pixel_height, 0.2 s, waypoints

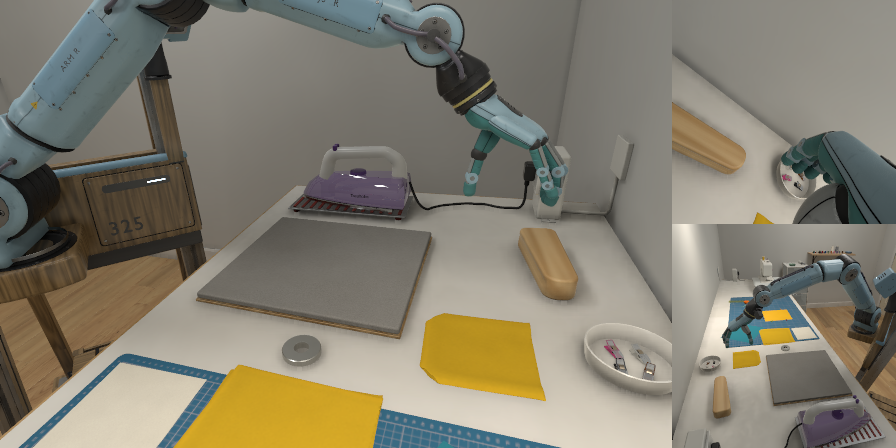R 238 218 569, -1 100 0, 96 1 -30, 87, tips 15 -4 124, 21 98 126, 4 98 125, -12 99 122, -28 97 106. Camera 412, -2 42 91, 100 5 0

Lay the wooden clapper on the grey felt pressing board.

R528198163500490500499t500500500i500500500m500500500r500500500l500501500
